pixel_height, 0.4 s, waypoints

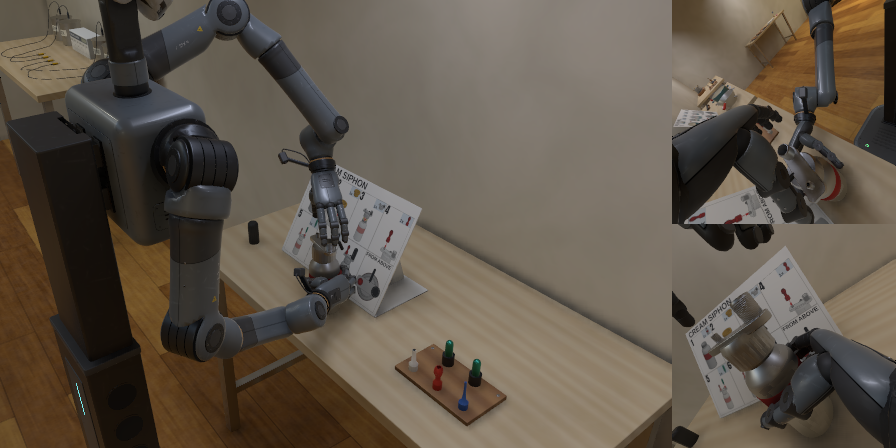R -38 914 1361, -32 30 90, 94 0 33, 87, tips 16 -6 123, 28 99 125, 6 97 124, -17 100 121. L -41 771 1356, 0 100 -1, -25 1 97, 96, tips 17 25 116, 30 -118 116, 6 -119 117, -19 -119 114. Base. Camera 1010, -1 49 87, 100 1 0

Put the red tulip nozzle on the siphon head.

R332270154500500500509t501493498i501508499m500511500r500507500 L322228238500500500500t500500499i500500500m500500500r500500501 B500500500
